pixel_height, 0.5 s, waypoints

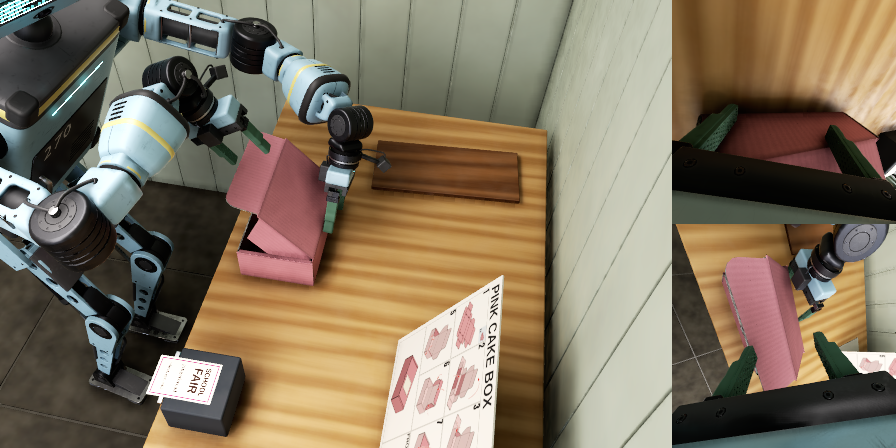R -173 865 908, 53 85 4, 84 -52 -17, 72. L -10 1069 924, -17 91 -38, -18 -41 -89, 110. Base. Camera 1118, 0 77 64, 100 1 0

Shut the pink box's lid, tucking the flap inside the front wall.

R255152250502500511500 L333214049500500499500 B500500500
